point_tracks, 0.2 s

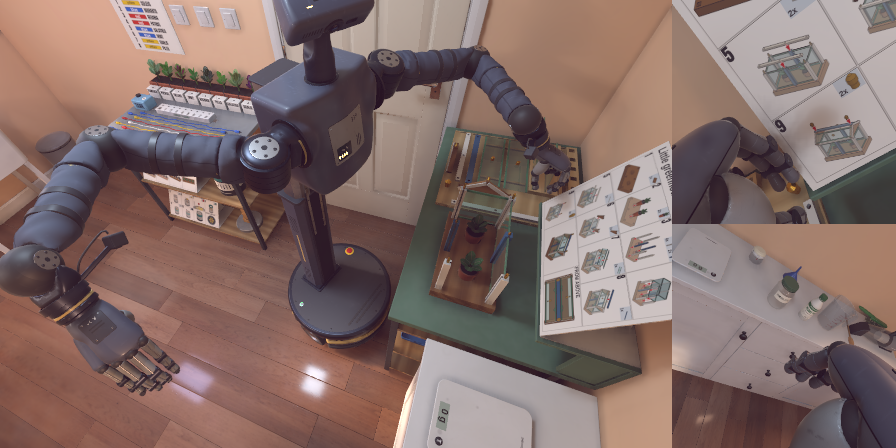R -326 223 564, 8 61 79, 77 46 -43, 96, tips 15 -12 123, 21 106 124, 4 106 125, -13 107 122, -28 104 102. L 596 -107 911, 12 66 74, -94 -17 30, 20, tips 15 -29 125, 24 -64 126, 7 -64 126, -10 -40 66, -21 -39 59. Base. Camera 913, -8 -61 -79
0: (108.7, 324.4, 0.470)
1: (135.5, 328.8, 0.589)
2: (169.7, 370.2, 0.539)
3: (0.015, -0.012, 0.123)
4: (0.021, 0.106, 0.124)
5: (0.004, 0.106, 0.125)
6: (-0.013, 0.107, 0.122)
7: (-0.028, 0.104, 0.102)
10: (559.6, 151.3, 0.822)
11: (534.8, 184.9, 0.917)
12: (550.5, 186.8, 0.905)
13: (0.015, -0.029, 0.125)
14: (0.024, -0.064, 0.126)
15: (0.007, -0.064, 0.126)
16: (-0.010, -0.040, 0.066)
17: (-0.021, -0.039, 0.059)
base: (0.000, 0.000, 0.000)

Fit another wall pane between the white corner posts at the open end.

0: (108.6, 324.4, 0.470)
1: (135.4, 328.8, 0.589)
2: (169.6, 370.3, 0.539)
10: (565.2, 140.0, 0.846)
11: (540.3, 174.0, 0.941)
12: (555.8, 175.9, 0.928)
13: (0.015, -0.030, 0.124)
16: (-0.010, -0.041, 0.065)
